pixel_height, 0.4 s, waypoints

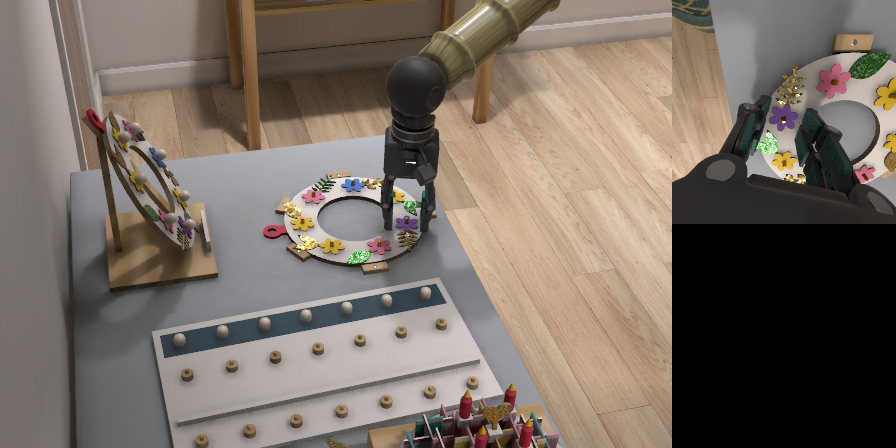R 120 930 1209, 0 100 1, -100 0 7, 44. Camera 961, 1 62 79, 100 -1 0

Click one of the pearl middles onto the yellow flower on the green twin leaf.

R406211034500500500499
